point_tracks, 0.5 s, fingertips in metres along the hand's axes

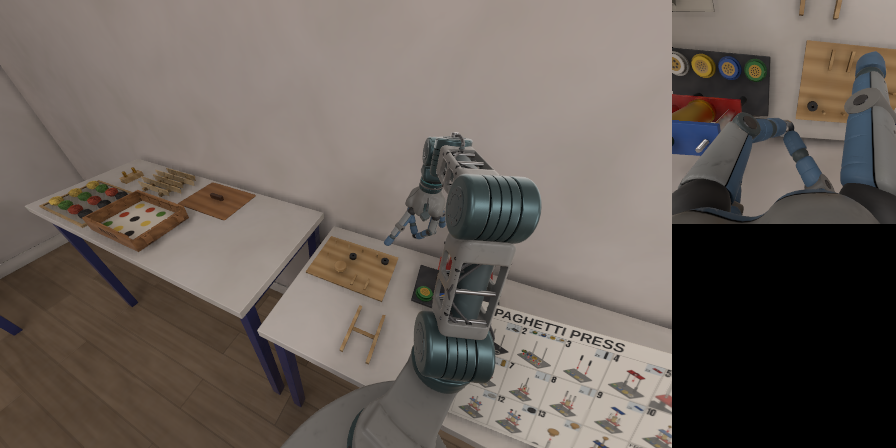R 251 26 780, 0 76 65, -42 -59 69, 3, tips 0 -9 157, 108 0 151, 0 13 157, -98 0 156. Base. Camera 760, 0 -77 -64
0: (425.8, 199.2, 0.702)
1: (419.0, 233.6, 0.772)
2: (414.3, 229.1, 0.788)
3 thumb: (0.000, -0.009, 0.157)
4 index: (0.108, 0.000, 0.151)
5 middle: (0.000, 0.013, 0.157)
6 ring: (-0.098, 0.000, 0.156)
base: (0.000, 0.000, 0.000)

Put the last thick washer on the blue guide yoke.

0: (467.7, 192.9, 0.679)
1: (456.6, 228.9, 0.749)
2: (451.9, 224.8, 0.764)
3 thumb: (0.000, -0.002, 0.153)
4 index: (0.109, 0.000, 0.150)
5 middle: (0.000, 0.002, 0.151)
